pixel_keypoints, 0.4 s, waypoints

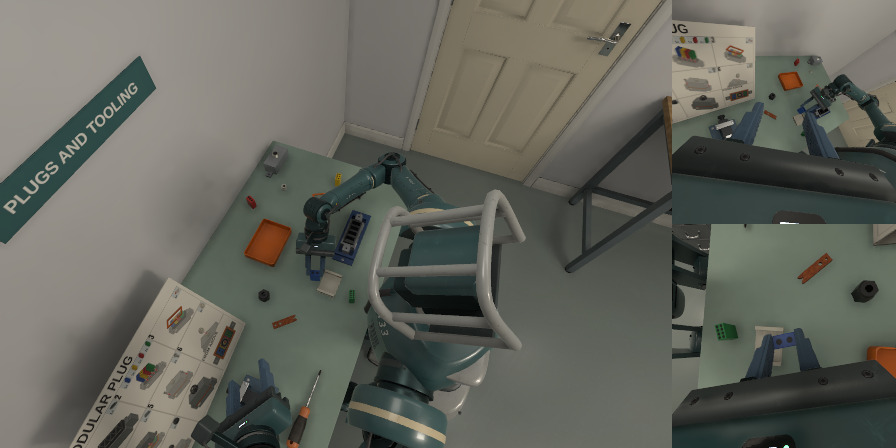R -63 143 1072, -6 87 49, -100 -9 3, 29. L -153 271 625, -28 -37 89, 81 -59 1, 55. Base. Camera 1096, 2 -51 -86

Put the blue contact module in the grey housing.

R514467545509518543503516544 L418820500430709500396746500 B500500500
